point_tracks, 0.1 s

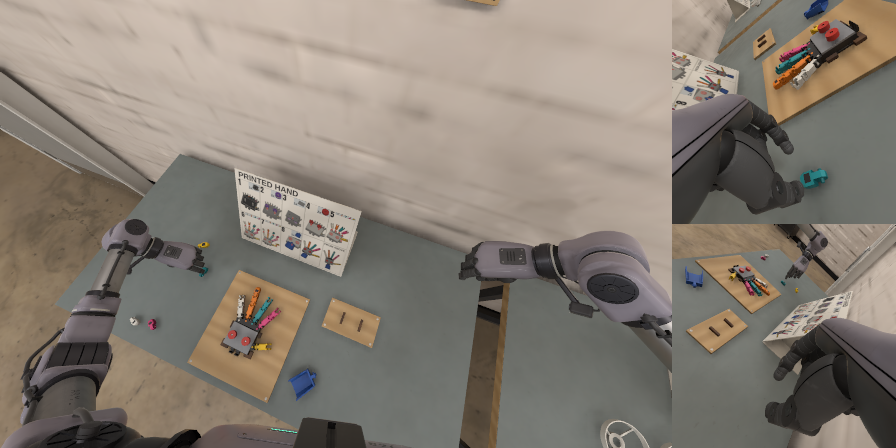R 328 124 539, 0 39 92, -98 -19 8, 13, tips 15 27 124, 22 66 125, 5 44 74, -11 40 66, -27 38 59. L -489 151 783, 0 39 92, -98 -20 8, 18, tips 15 -24 125, 22 -70 126, 5 -43 74, -11 -40 66, -27 -38 59. Base. Camera 843, 0 -39 -92
0: (506.7, 263.5, 0.429)
1: (478.5, 276.1, 0.538)
2: (464.4, 273.3, 0.540)
3: (0.015, 0.027, 0.124)
4: (0.022, 0.066, 0.125)
5: (0.005, 0.044, 0.074)
6: (-0.011, 0.040, 0.066)
7: (-0.027, 0.038, 0.059)
10: (172.2, 257.7, 0.673)
11: (190.2, 265.1, 0.785)
12: (200.2, 267.4, 0.781)
13: (0.015, -0.024, 0.125)
14: (0.022, -0.070, 0.126)
15: (0.005, -0.043, 0.074)
16: (-0.011, -0.040, 0.066)
17: (-0.027, -0.038, 0.059)
base: (0.000, 0.000, 0.000)

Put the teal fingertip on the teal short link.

0: (506.7, 263.5, 0.429)
1: (478.5, 276.2, 0.538)
2: (464.2, 273.3, 0.540)
7: (-0.027, 0.037, 0.059)
10: (176.0, 259.1, 0.688)
11: (193.0, 266.1, 0.800)
12: (202.9, 268.4, 0.797)
14: (0.023, -0.070, 0.126)
16: (-0.012, -0.040, 0.065)
